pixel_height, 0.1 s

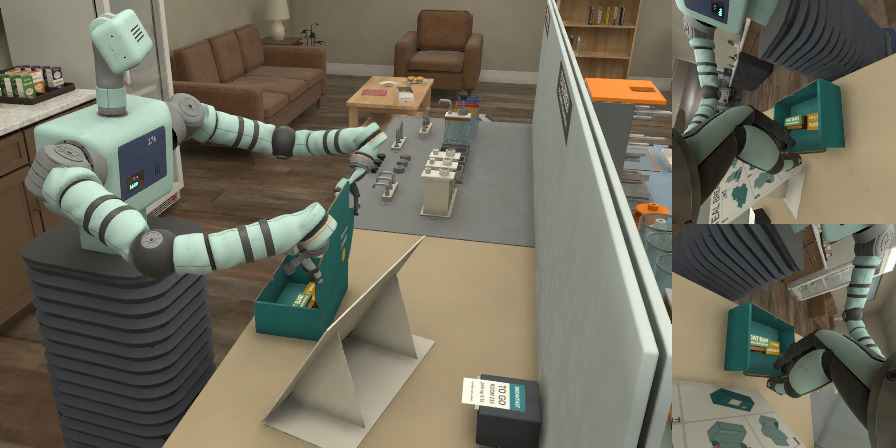R -47 678 1219, 32 93 18, -49 0 87, 15, tips 13 25 105, 18 50 105, 3 55 106. L 34 677 1554, 20 93 -31, 84 0 54, 13, tips 13 -24 105, 18 -46 106, 4 -53 106. Base. Camera 878, 0 41 91, 100 1 0

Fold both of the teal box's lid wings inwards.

R315276200500500500499t500498500i500495500m500500500 L350212201500500500493t500493498i500504498m500503499 B500500500
